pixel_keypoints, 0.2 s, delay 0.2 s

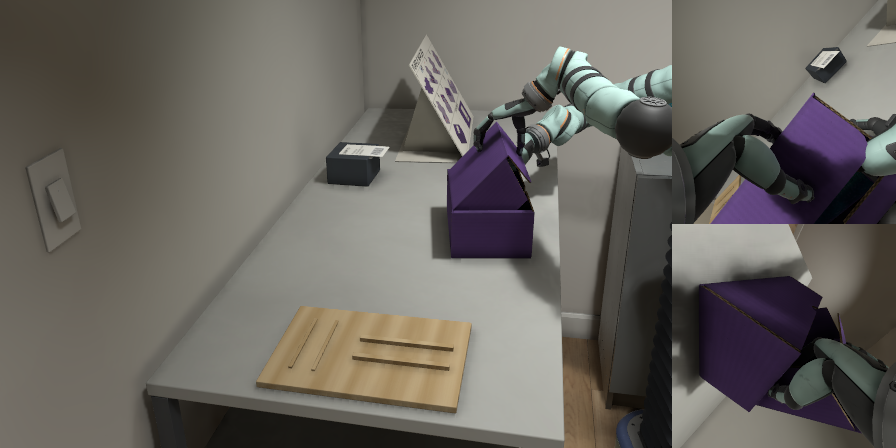R 331 -122 1551, -94 27 23, -10 43 -90, 0, tips 12 28 104, 18 40 104, 4 40 103. L 336 -156 1452, -7 90 43, 97 17 -19, 67, tips 12 1 105, 17 -79 106, 4 -78 105. Base. Camera 666, -5 -91 -42

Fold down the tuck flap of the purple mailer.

R703392500648412502649419498t501495500i500505500m500505500 L671303501677392502642384500t501493501m500501500 B500500500
